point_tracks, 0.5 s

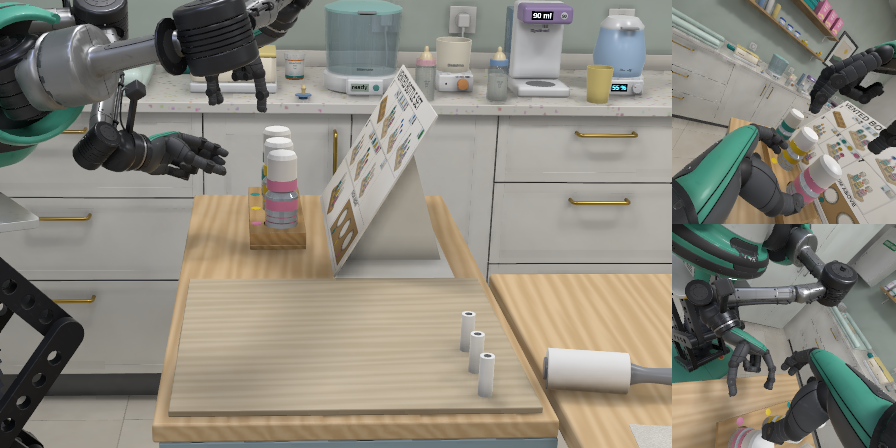R -161 -203 1844, -1 94 33, -83 -19 52, 80, tips 15 -1 124, 24 94 125, 6 94 125, -10 40 66, -21 39 59. L -197 -102 1874, 92 34 20, 9 32 -94, 66, tips 15 -6 124, 24 -87 126, 7 -88 125, -10 -40 66, -22 -39 59. Base. Camera 642, 2 -95 -32
0: (235.9, 26.4, 1.805)
1: (261.6, 103.5, 1.819)
2: (213.8, 95.5, 1.870)
3: (0.015, -0.001, 0.124)
4: (0.024, 0.094, 0.125)
5: (0.006, 0.094, 0.125)
6: (-0.010, 0.040, 0.066)
7: (-0.021, 0.039, 0.059)
10: (149.2, 136.5, 1.850)
11: (217.3, 168.9, 1.833)
12: (217.7, 155.0, 1.915)
13: (0.015, -0.006, 0.124)
14: (0.024, -0.087, 0.126)
15: (0.007, -0.088, 0.125)
16: (-0.010, -0.040, 0.066)
17: (-0.022, -0.039, 0.059)
base: (0.000, 0.000, 0.000)

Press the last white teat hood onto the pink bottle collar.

done
